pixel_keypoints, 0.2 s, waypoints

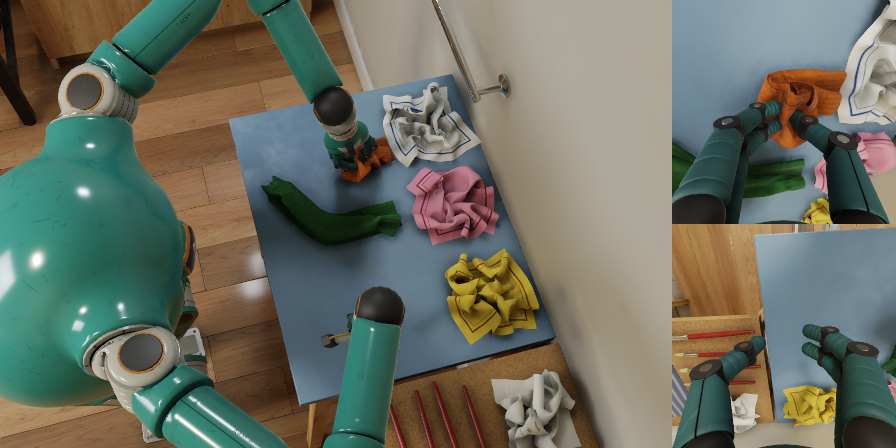R 52 223 1328, -6 41 91, -27 -89 38, 40, tips 0 -29 145, 12 28 147, -12 28 147. L 42 -136 1583, 20 33 92, 93 -35 -7, 6, tips 0 14 147, 12 -10 147, -12 -8 148. Base. Camera 2180, 5 -41 -91

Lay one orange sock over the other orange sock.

R535659500533713499523661501t500499500i500501500m500500500 L508365500523400500514404500t500484493i500512496m500512495 B500500500
